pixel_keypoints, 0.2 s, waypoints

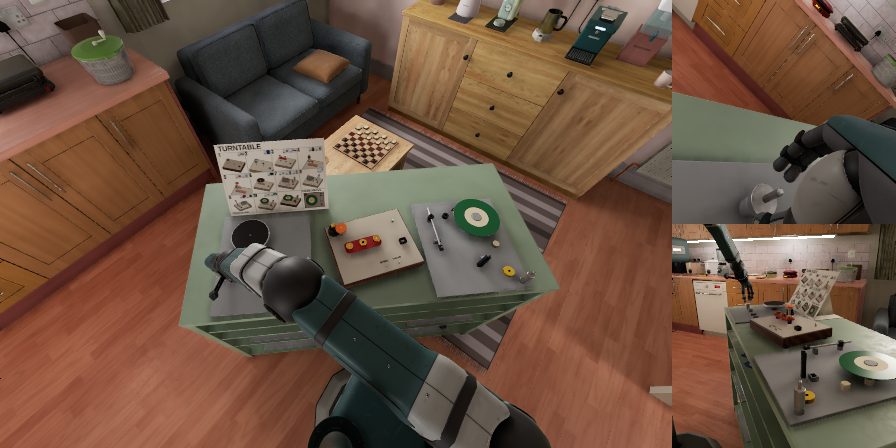R -368 166 925, 0 53 85, -80 -50 31, 43, tips 15 18 124, 24 77 125, 6 76 125. Base. Head 32 58. Camera 942, 0 -53 -85

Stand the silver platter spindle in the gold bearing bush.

R377554517396583517385570513t500499500i500499500m501500500 E501500
